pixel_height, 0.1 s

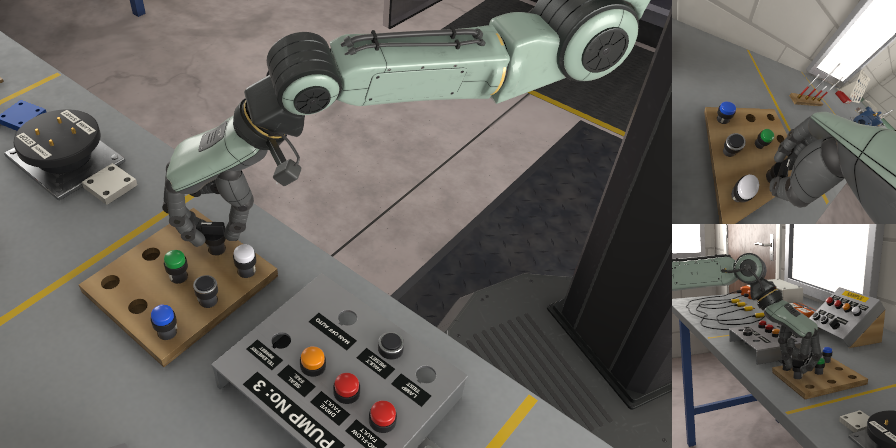R -160 669 642, 0 100 1, -100 0 5, 22, tips 20 34 149, 31 76 150, 8 76 150, -13 48 73. Camera 723, 0 72 70, 100 0 0

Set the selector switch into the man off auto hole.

R212216078500499500485t501507498i500497499m500497499r500501499
